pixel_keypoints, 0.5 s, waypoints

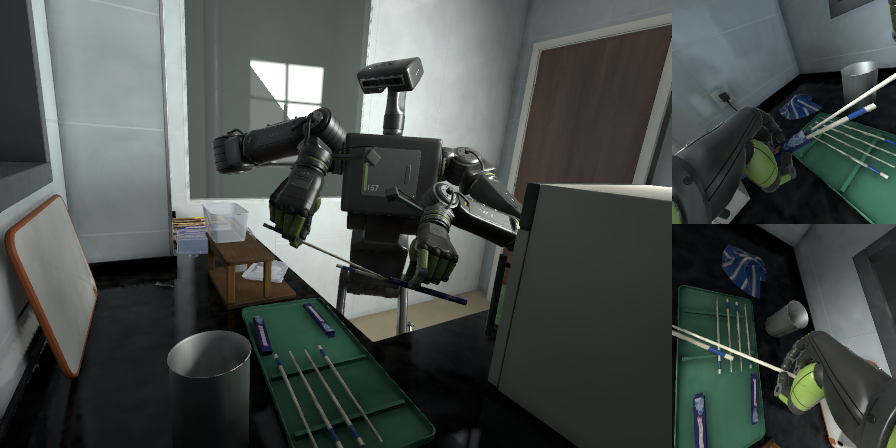R -70 38 614, -17 90 40, -28 34 -90, 0, tips 18 37 106, 19 54 108, 7 44 66, -10 42 59, -21 40 53. L 133 119 606, -38 92 -7, 0 7 100, 8, tips 17 -30 107, 18 -63 108, 6 -44 66, -10 -41 59, -21 -41 54. Base. Camera 1214, 7 -97 -23

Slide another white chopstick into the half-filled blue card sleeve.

R484447498476535498472543498t500502499i500498499m500500500r500500500l500500500 L596505500571595493574598507t499498499i501504498m500500500r500500500l500500500 B500500500
